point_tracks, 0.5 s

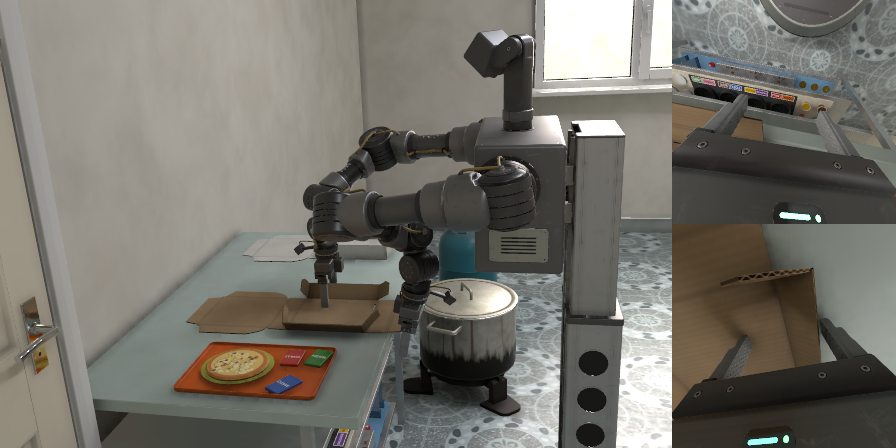R -19 203 2036, 7 94 32, 22 -33 92, 96. L 180 289 1781, -8 90 42, -29 38 -88, 96. Base. Camera 804, -7 -95 -29
0: (325.4, 255.0, 1.997)
1: (323.6, 303.0, 1.983)
2: (332.9, 285.9, 2.089)
10: (413.3, 297.5, 1.730)
11: (402.3, 351.5, 1.730)
12: (411.7, 327.2, 1.831)
base: (0.000, 0.000, 0.000)

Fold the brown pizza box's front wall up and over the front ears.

0: (325.5, 258.6, 1.999)
1: (324.3, 306.5, 1.990)
2: (333.5, 287.9, 2.094)
10: (392.1, 285.0, 1.700)
11: (382.7, 336.0, 1.736)
12: (398.2, 303.6, 1.817)
